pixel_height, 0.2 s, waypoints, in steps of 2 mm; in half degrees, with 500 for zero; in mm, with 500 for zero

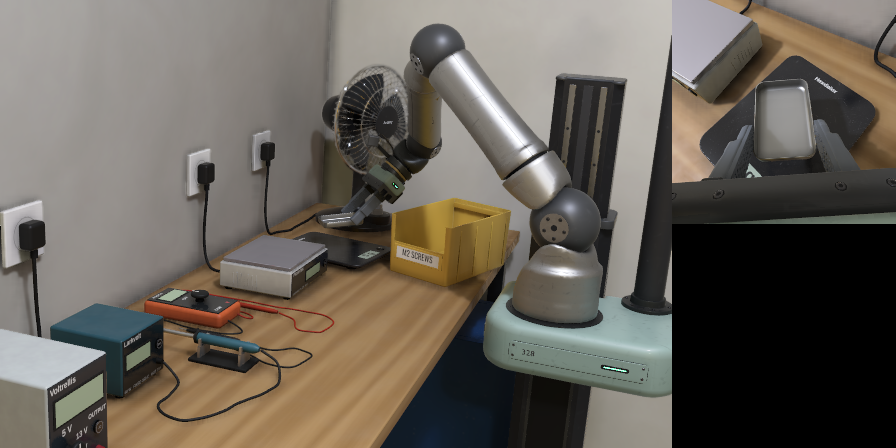R 60 477 1867, -67 72 -19, -27 0 96, 59. Camera 1351, 1 26 97, 100 -5 0

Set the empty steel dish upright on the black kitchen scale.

R341226420497506508491
